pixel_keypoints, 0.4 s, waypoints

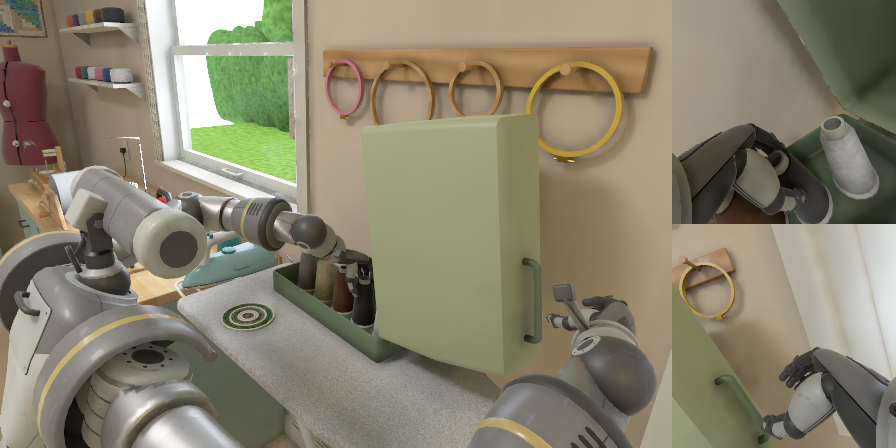R 325 121 639, -16 7 98, 95 -26 18, 44, tips 12 11 104, 18 68 105, 4 68 105, -10 68 102, -24 70 91. L 66 150 1070, 23 94 26, -76 34 -56, 39, tips 13 -13 104, 18 -65 105, 3 -66 105, -10 -60 103, -23 -61 92. Camera 1478, 1 -94 -34

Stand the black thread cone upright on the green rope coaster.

R804649499713641499754619500t500499500i500499501m500500500r500500500l500500500 L516497486520576490535565483t501482497i499512498m500507499r500502500l500502500
